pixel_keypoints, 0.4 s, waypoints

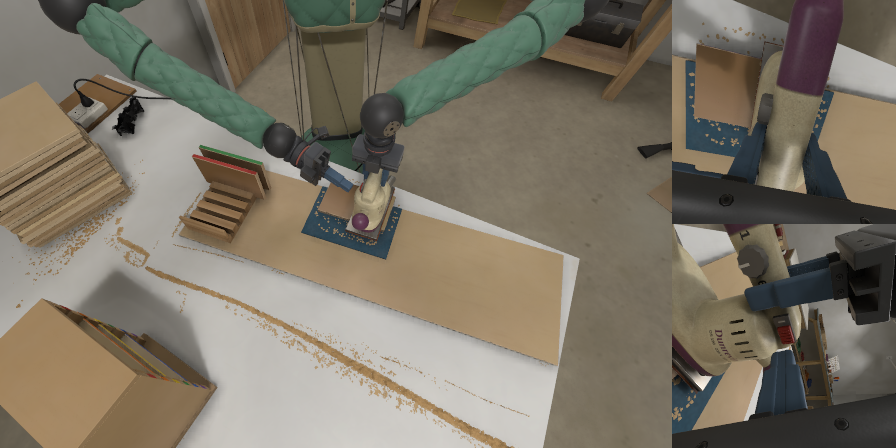R 28 -95 854, 82 57 -10, 15 -38 -91, 0. L 101 -116 878, 4 50 87, 93 29 -21, 34. Base. Camera 1669, -3 -49 -87

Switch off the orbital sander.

R468401503506443503507437503 L537384510543434511526428508 B500500500
